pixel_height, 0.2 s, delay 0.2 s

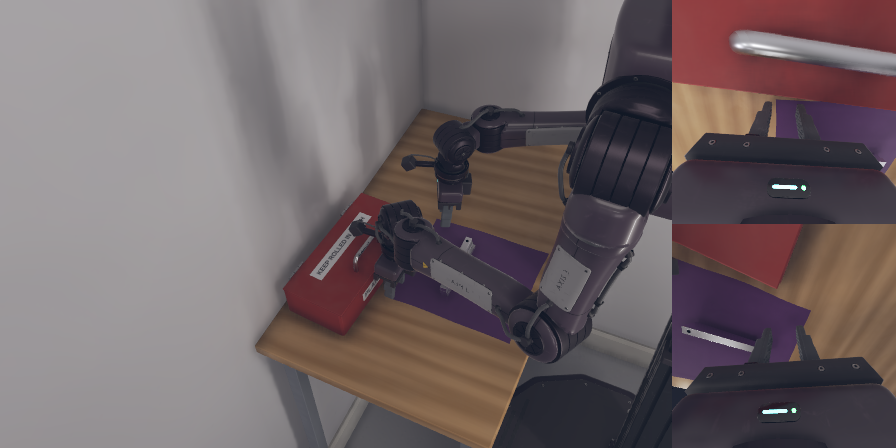R 120 1061 1000, -8 100 2, 7 -1 100, 34. L -2 1096 843, -9 99 5, 50 0 86, 34. Base. Camera 1130, -8 73 68, 99 11 0

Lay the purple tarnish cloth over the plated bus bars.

R439206054499547503500 L394284034 B500500500
